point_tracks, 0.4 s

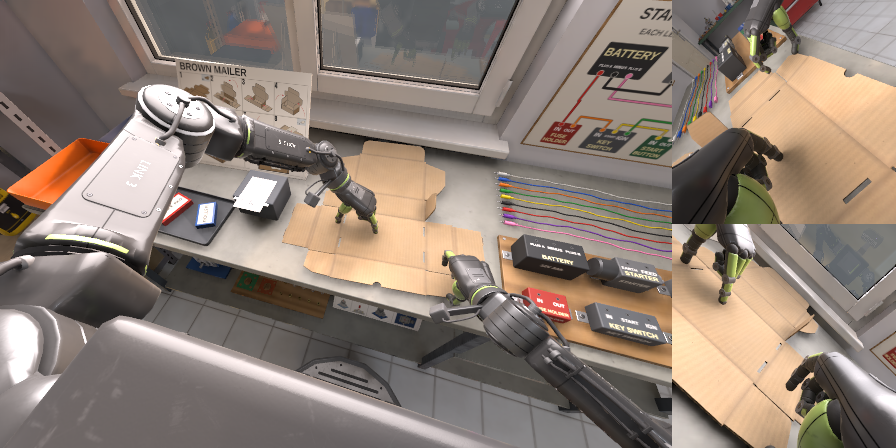R 263 132 608, 3 37 93, 2 -93 37, 41, tips 14 8 117, 15 85 118, 6 44 75, -10 40 67, -22 39 60. L 62 3 712, 2 58 81, -94 -26 22, 66, tips 17 10 123, 16 -97 126, 6 -44 74, -10 -40 66, -22 -39 60. Base. Head 16 54. Camera 594, 0 -58 -81
0: (468.8, 268.0, 0.496)
1: (447.6, 291.9, 0.596)
2: (444.1, 265.7, 0.619)
3: (0.014, 0.008, 0.117)
4: (0.015, 0.085, 0.118)
5: (0.006, 0.044, 0.075)
6: (-0.010, 0.040, 0.067)
7: (-0.022, 0.039, 0.060)
10: (359.6, 195.1, 0.614)
11: (342.7, 220.0, 0.721)
12: (372.2, 228.2, 0.703)
13: (0.017, 0.010, 0.123)
14: (0.016, -0.097, 0.126)
15: (0.006, -0.044, 0.074)
16: (-0.010, -0.040, 0.066)
17: (-0.022, -0.039, 0.060)
base: (0.000, 0.000, 0.000)
head: (0.280, 0.947)

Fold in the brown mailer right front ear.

0: (466.6, 252.8, 0.461)
1: (442.8, 278.4, 0.564)
2: (438.1, 252.4, 0.584)
3: (0.021, 0.011, 0.116)
4: (0.015, 0.086, 0.118)
5: (0.006, 0.043, 0.075)
6: (-0.010, 0.041, 0.066)
7: (-0.021, 0.039, 0.060)
10: (359.7, 198.4, 0.621)
11: (342.7, 222.7, 0.727)
12: (371.2, 230.8, 0.709)
13: (0.019, 0.008, 0.123)
14: (0.017, -0.095, 0.126)
16: (-0.010, -0.040, 0.067)
17: (-0.021, -0.040, 0.060)
